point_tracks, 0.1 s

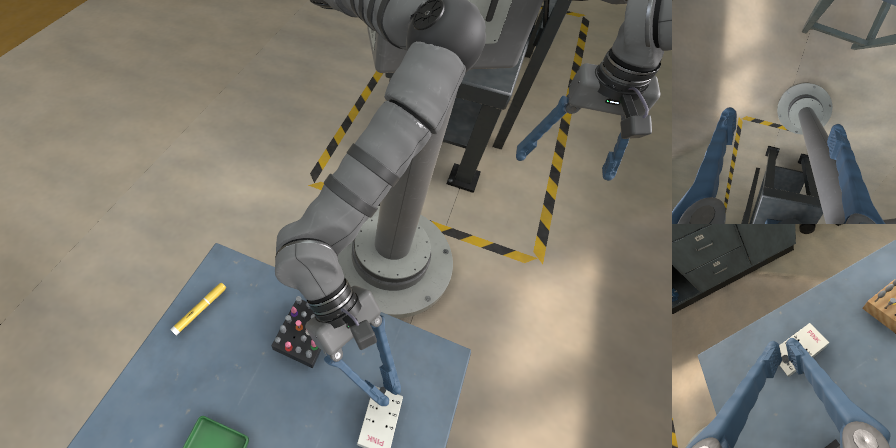R 74 253 621, 46 84 28, -76 54 -37, 9. L 384 -107 682, 0 56 83, -95 -26 17, 124. Camera 734, 0 -56 -83
0: (348.5, 328.2, 0.587)
1: (390.4, 382.4, 0.627)
2: (377.0, 395.2, 0.616)
10: (603.4, 101.3, 0.583)
11: (519.9, 149.5, 0.694)
12: (609.9, 169.3, 0.670)

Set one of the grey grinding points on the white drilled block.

0: (348.5, 328.8, 0.590)
1: (390.2, 382.8, 0.629)
2: (376.9, 395.5, 0.619)
10: (603.4, 101.4, 0.583)
11: (519.9, 149.6, 0.694)
12: (610.0, 169.4, 0.670)
